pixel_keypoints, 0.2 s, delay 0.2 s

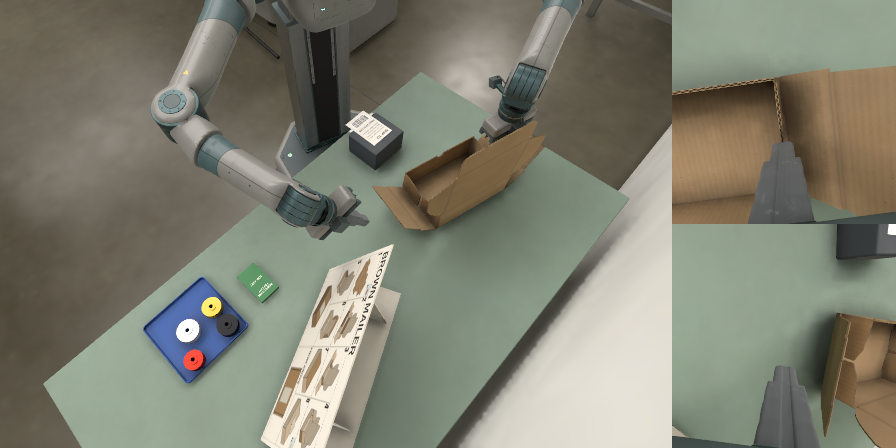R 67 -9 1027, 55 10 83, 66 -66 -35, 0. L 429 -189 1130, 5 47 88, 85 -48 21, 0. Base. Camera 1000, -5 -47 -88

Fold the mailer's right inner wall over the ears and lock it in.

R511495559534505557549476525 L666358509655399509649403509 B500500500
